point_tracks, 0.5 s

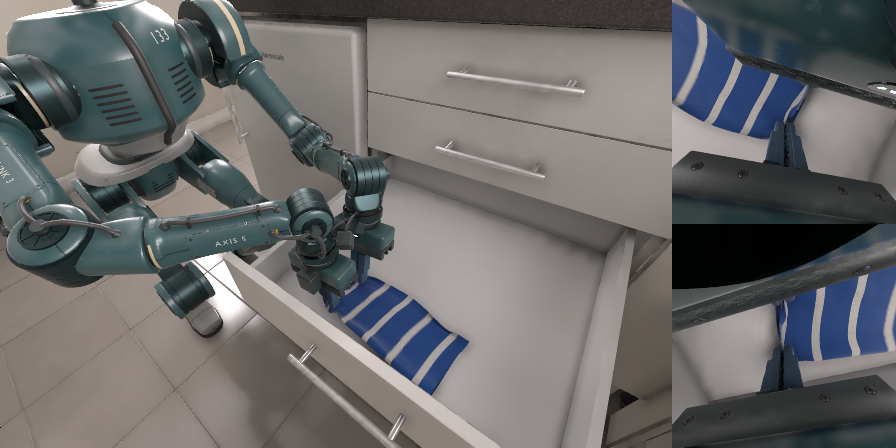R -9 142 567, 14 74 66, 78 32 -53, 3. L 47 102 599, 0 87 50, -81 -29 51, 3. Camera 976, -8 -73 -67
0: (318.8, 255.5, 0.488)
1: (325.5, 295.6, 0.573)
2: (334.8, 301.1, 0.561)
10: (361.1, 222.0, 0.539)
11: (353.9, 272.2, 0.605)
12: (363.5, 276.5, 0.594)

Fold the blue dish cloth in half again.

0: (318.9, 251.7, 0.479)
1: (326.1, 293.4, 0.563)
2: (334.5, 298.2, 0.552)
10: (361.8, 217.3, 0.530)
11: (354.1, 268.8, 0.596)
12: (364.6, 273.4, 0.583)
